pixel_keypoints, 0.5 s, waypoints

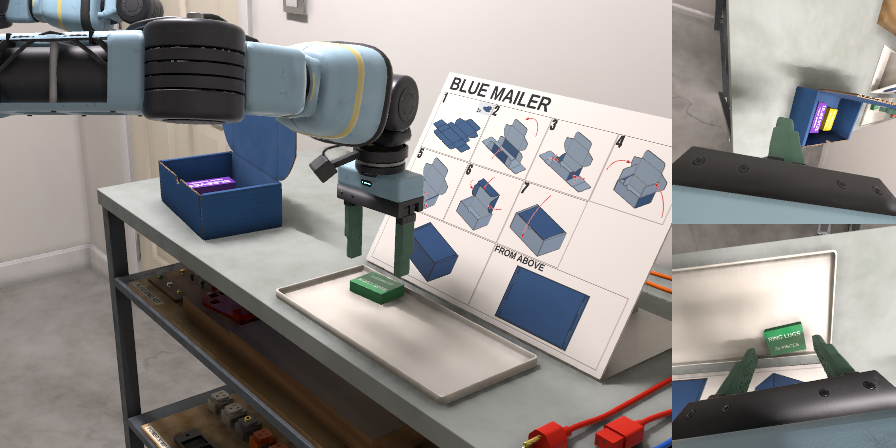R 55 44 1120, -1 94 33, -68 -25 69, 77. L -291 -211 1588, 37 93 -4, 41 -20 -89, 0. Base. Camera 486, 0 -94 -35

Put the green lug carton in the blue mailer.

R542457511559597518520573504 L322243500346327498343334502 B500500500
